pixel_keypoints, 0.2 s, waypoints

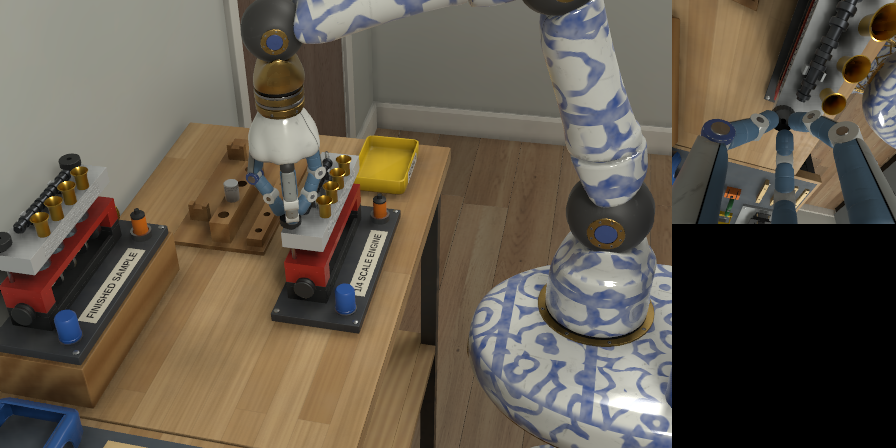R -59 -21 1226, 5 80 60, 92 20 -34, 11, tips 0 -15 147, 11 7 147, -11 7 146. Base. Camera 872, -5 -80 -60

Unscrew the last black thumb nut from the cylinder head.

R445353500440470499465474501t500499500i503500501m499504501 B500500500
